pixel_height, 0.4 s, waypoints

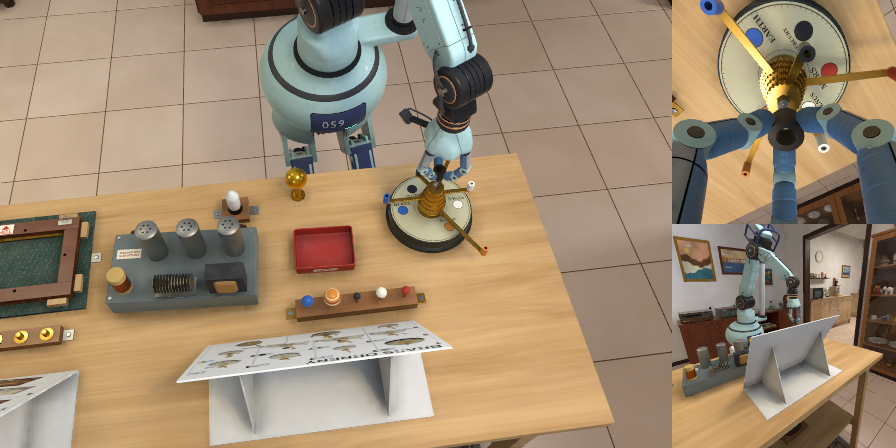R 209 955 713, 0 100 0, 87 0 50, 18, tips 0 -16 146, 16 9 146, -14 9 146. Base. Camera 1128, 0 85 52, 100 0 0

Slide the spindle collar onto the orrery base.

R438174162500500499485t500516491i479488487m520491488 B501500500
